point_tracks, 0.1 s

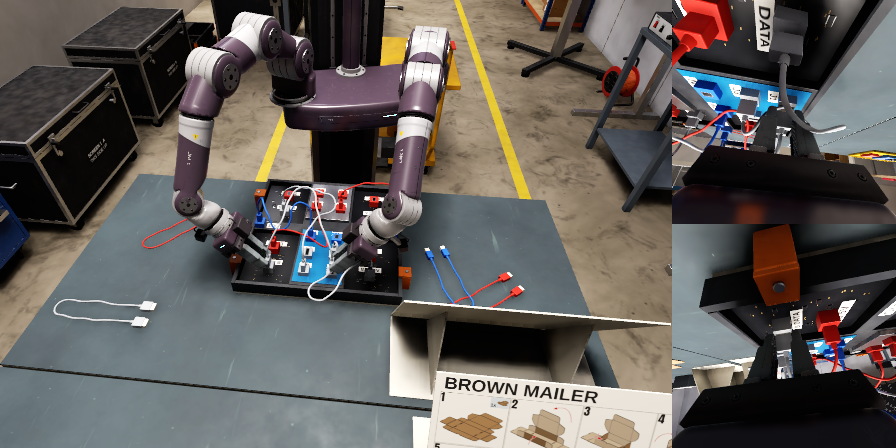R -179 82 1023, 64 60 47, 10 -68 73, 23. L 5 90 987, -58 55 61, -11 68 -72, 23. Base. Camera 837, 0 -72 -69
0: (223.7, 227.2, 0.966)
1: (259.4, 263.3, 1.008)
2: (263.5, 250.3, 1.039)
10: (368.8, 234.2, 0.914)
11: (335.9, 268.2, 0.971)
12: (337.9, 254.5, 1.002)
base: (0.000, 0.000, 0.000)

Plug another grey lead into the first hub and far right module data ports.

0: (225.0, 229.1, 0.970)
1: (261.4, 261.5, 1.020)
2: (263.3, 255.3, 1.035)
10: (368.3, 236.1, 0.916)
11: (336.3, 268.7, 0.978)
12: (337.8, 258.2, 1.002)
base: (0.000, 0.000, -0.001)
